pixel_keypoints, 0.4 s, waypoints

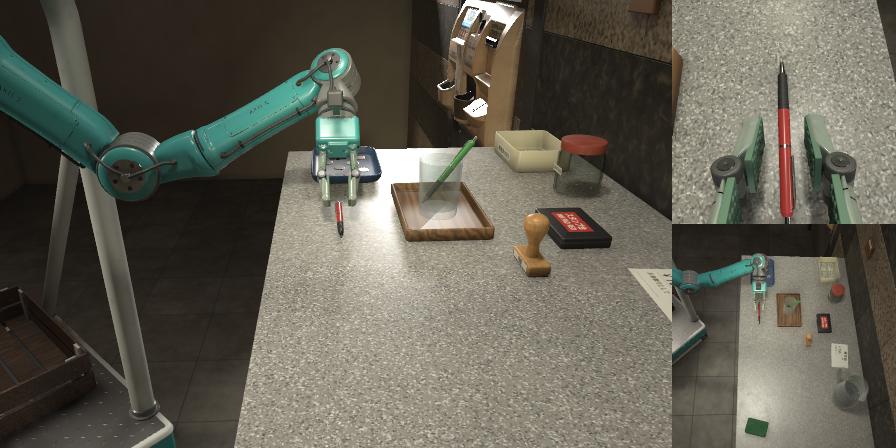R 5 -46 874, 2 92 -40, -100 2 -1, 28. Camera 360, -2 -91 -41

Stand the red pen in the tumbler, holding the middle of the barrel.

R499376508516471509489472509
